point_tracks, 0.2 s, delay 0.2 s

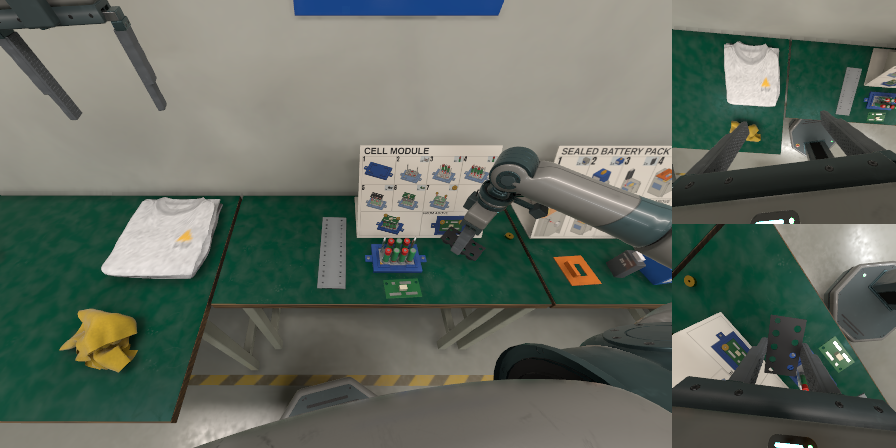R 350 50 719, 0 60 80, -71 56 -42, 57. L -379 -204 451, 0 61 79, 98 -17 13, 128. Base. Camera 1533, 0 -61 -79
0: (481.3, 213.4, 0.623)
1: (469.1, 233.0, 0.735)
2: (454.7, 249.5, 0.703)
10: (56.8, 19.1, 0.356)
11: (161.1, 99.9, 0.461)
12: (67.7, 109.5, 0.441)
base: (0.000, 0.000, 0.000)

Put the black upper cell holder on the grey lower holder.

0: (433.7, 196.1, 0.601)
1: (420.7, 217.5, 0.716)
2: (420.2, 237.4, 0.677)
10: (56.3, 19.4, 0.356)
11: (160.7, 99.9, 0.461)
12: (67.5, 109.7, 0.441)
